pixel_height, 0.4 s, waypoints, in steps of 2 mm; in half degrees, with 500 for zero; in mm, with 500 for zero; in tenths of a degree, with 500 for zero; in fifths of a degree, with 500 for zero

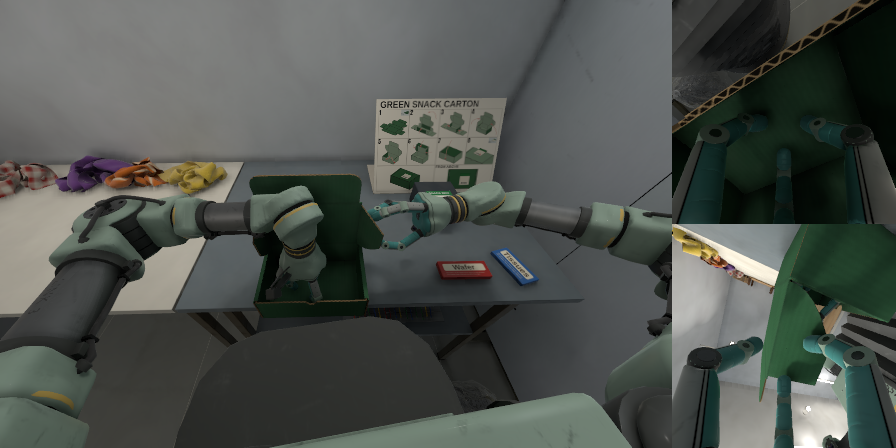R 85 341 328, -98 10 -15, 13 -16 -98, 54, tips 0 -36 147, 31 15 146, -31 18 146. L -69 488 265, 0 100 0, -100 0 -2, 44, tips 0 30 147, 26 -14 146, -26 -15 146. Base. Head -8 46. Camera 1305, 0 72 69, 100 0 0

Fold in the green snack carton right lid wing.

R354224482506498501475t500512497i485494496m514492496 L306287404499500500520t500511503i507494503m492495503 B500500500
